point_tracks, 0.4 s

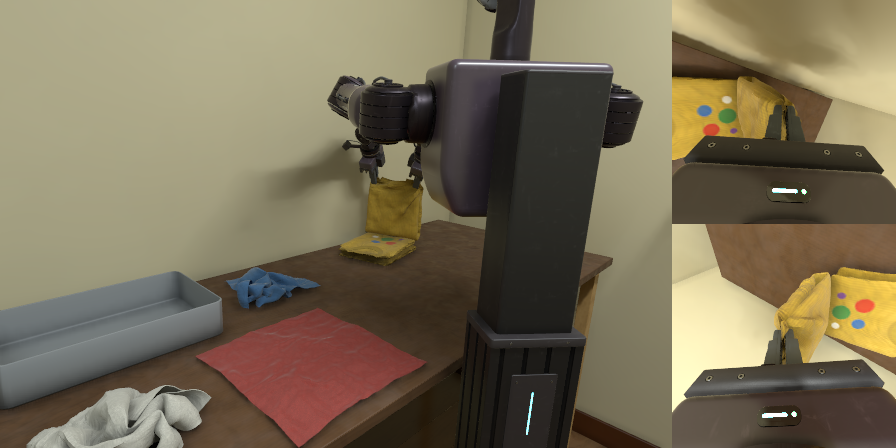R 281 -140 1523, -4 61 79, -45 70 -56, 5. L 142 -163 1602, 18 69 71, 44 -70 57, 6. Base. Camera 1271, 2 -97 -25
0: (422.6, 157.6, 1.428)
1: (417.0, 180.3, 1.530)
2: (414.5, 185.0, 1.516)
10: (369.8, 152.2, 1.517)
11: (375.2, 176.2, 1.610)
12: (372.3, 180.8, 1.595)
base: (0.000, 0.000, 0.000)

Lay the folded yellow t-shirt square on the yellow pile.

0: (419.0, 164.3, 1.407)
1: (413.3, 186.6, 1.510)
2: (411.3, 190.5, 1.499)
10: (364.6, 158.6, 1.497)
11: (371.7, 181.8, 1.590)
12: (368.8, 186.7, 1.576)
